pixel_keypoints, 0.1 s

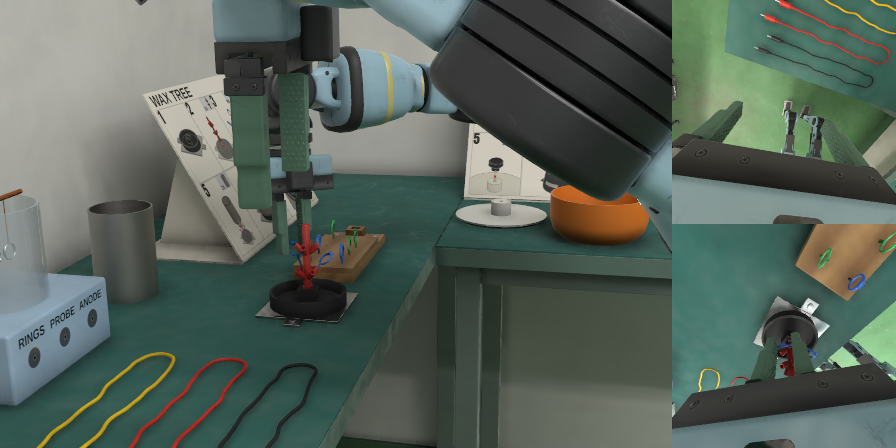R -58 29 1216, 6 99 8, 89 -9 44, 21. L -42 -37 628, 3 97 26, 17 -26 95, 110. Base. Camera 416, -2 -97 -26

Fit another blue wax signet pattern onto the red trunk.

R453405497446538498471534496
